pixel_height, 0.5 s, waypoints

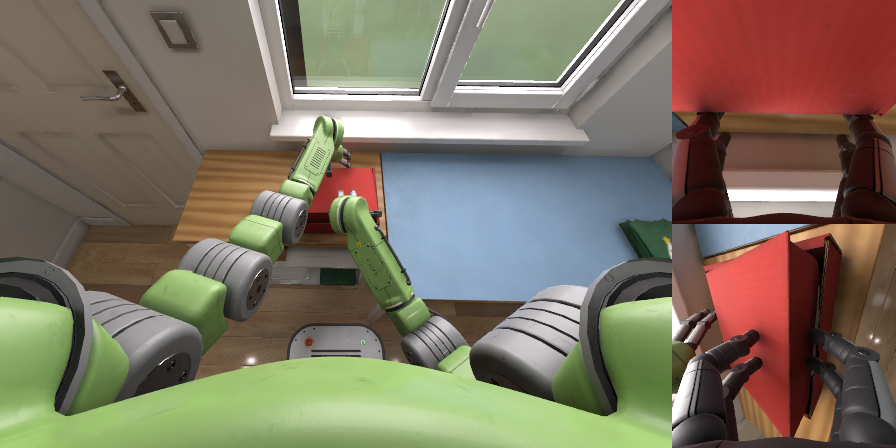R 32 667 400, 1 84 55, -1 55 -84, 52, tips 18 -35 147, 18 33 146, -18 34 147, -18 -35 147. L -24 707 637, 0 91 41, -100 -1 1, 126, tips 19 74 146, 18 -74 147, -18 -74 146, -18 74 147. Base. Head 0 62. Camera 778, 0 88 47, 100 0 0

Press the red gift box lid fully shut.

R345211108501500500497t500502499i500499500m500498500r500503499 L329161071500500500500t500500501i500500500m500500500r500500499 B500500500
